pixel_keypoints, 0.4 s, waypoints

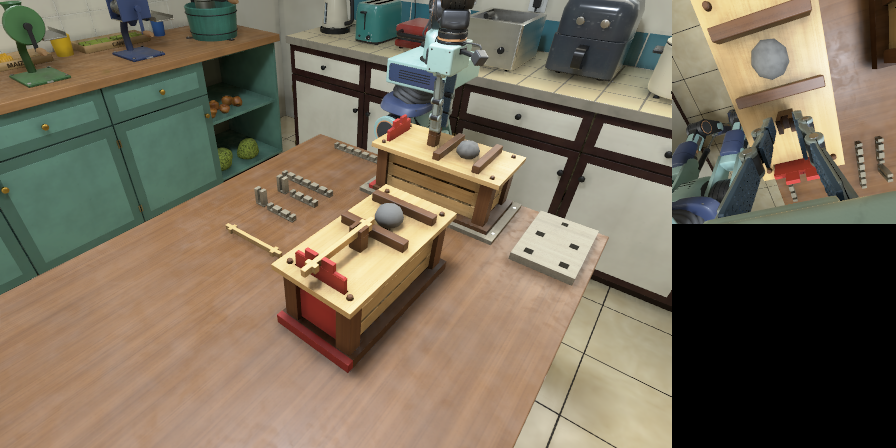R 254 -254 1025, 1 80 60, -63 47 -62, 28. Base. Camera 625, 0 -80 -60

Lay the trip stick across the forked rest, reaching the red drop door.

R671265446674342433667350436
